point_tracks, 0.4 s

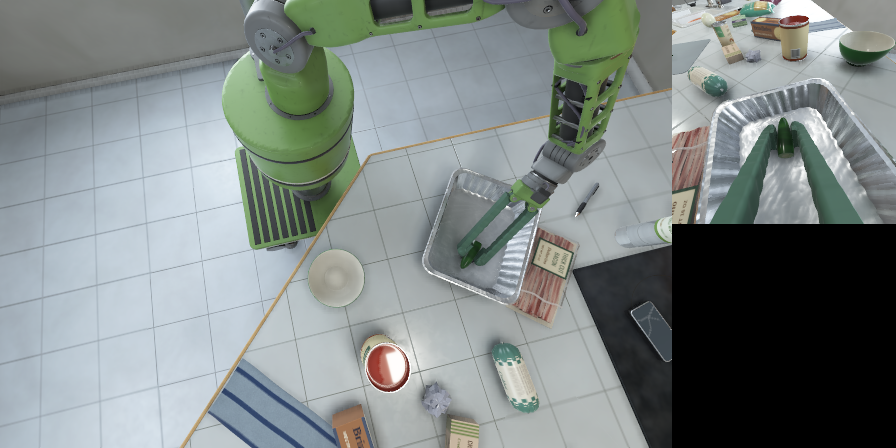R 380 79 733, -39 75 54, -84 -52 13, 28. Camera 769, 0 -23 -97
0: (503.1, 218.8, 0.669)
1: (479.6, 256.2, 0.730)
2: (463.9, 246.9, 0.737)

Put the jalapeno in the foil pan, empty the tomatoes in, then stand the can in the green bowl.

0: (502.3, 219.3, 0.673)
1: (483.6, 259.2, 0.733)
2: (458.8, 244.5, 0.743)
